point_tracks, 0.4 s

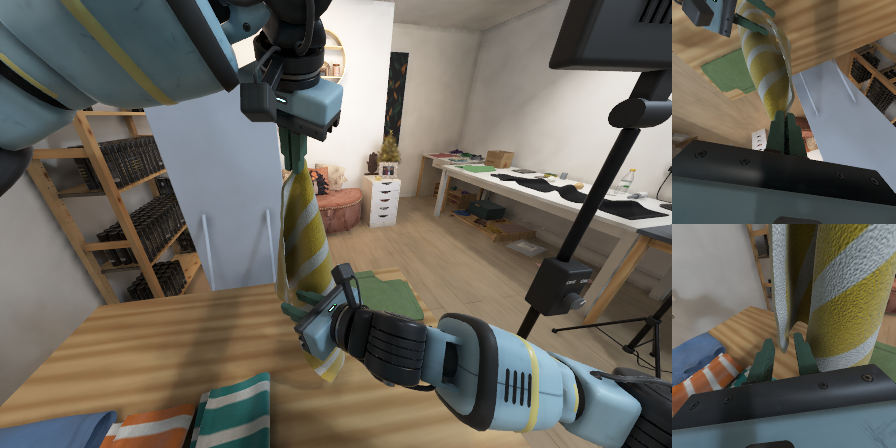R -78 150 428, -74 -3 67, 61 -42 67, 28. L -64 -94 345, -12 56 82, -90 -41 15, 3. Base. Head 6 26. Camera 877, 0 -90 -44
0: (342.1, 321.6, 0.348)
1: (284.6, 310.0, 0.412)
2: (303.0, 293.6, 0.444)
10: (290.0, 76.8, 0.247)
11: (287.1, 159.3, 0.347)
12: (300.0, 164.8, 0.344)
base: (0.000, 0.000, 0.000)
head: (0.099, 0.451)

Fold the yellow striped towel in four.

0: (331.4, 317.0, 0.363)
1: (277.6, 306.5, 0.428)
2: (295.9, 290.9, 0.460)
10: (290.2, 76.6, 0.247)
11: (286.9, 159.1, 0.347)
12: (300.6, 164.9, 0.343)
head: (0.101, 0.452)
